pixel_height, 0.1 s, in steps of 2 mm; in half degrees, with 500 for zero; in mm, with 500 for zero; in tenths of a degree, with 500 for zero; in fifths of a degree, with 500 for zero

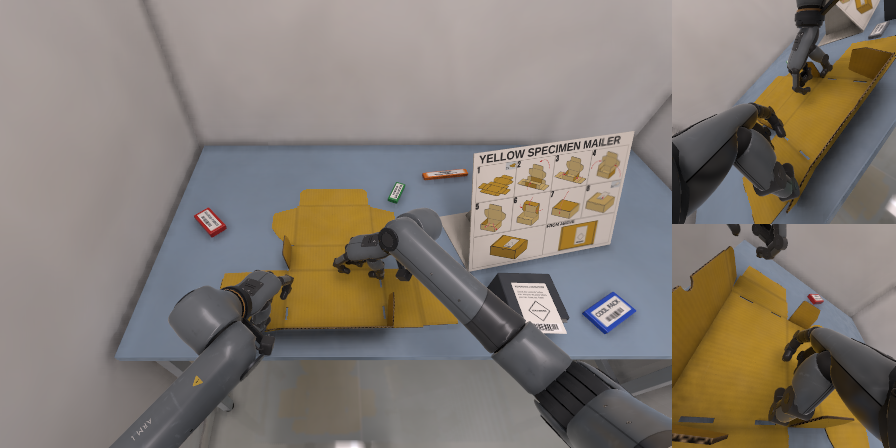R 58 676 411, 1 100 -1, -94 1 33, 25, tips 17 17 108, 27 75 109, 6 44 75, -13 41 67. L -126 613 288, 3 100 5, -34 6 -94, 25, tips 17 -18 107, 27 -75 109, 6 -44 75, -13 -40 67. Base. Head 0 50. Camera 1493, 0 77 64, 100 0 0

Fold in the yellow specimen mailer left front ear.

R359278395501500500501t500500500i500500500m500500500r500500500 L268325424504481500501t500500500i500499501m500500500r500500499 B500500500
